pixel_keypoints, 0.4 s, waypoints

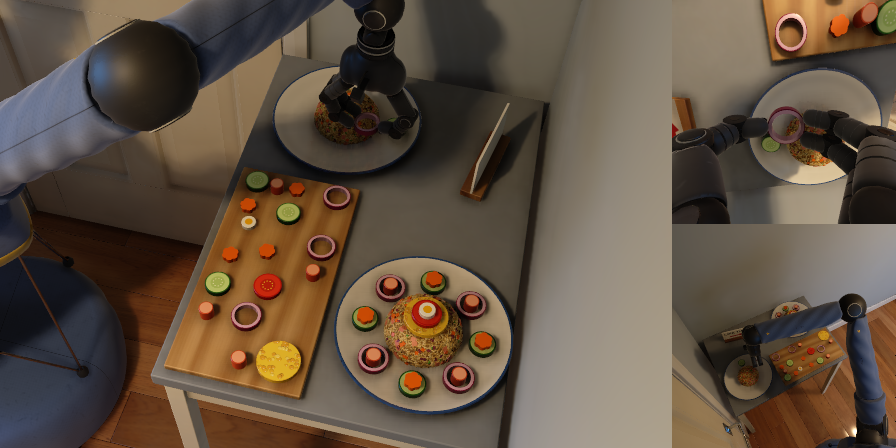R 56 -172 1487, -3 59 81, -90 -36 23, 39, tips 0 -30 158, 15 31 160, -15 31 160. Base. Camera 1181, 2 -60 -80

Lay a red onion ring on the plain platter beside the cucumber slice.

R556220568559303563543284565t500502500i500498500m500498500 B500500500
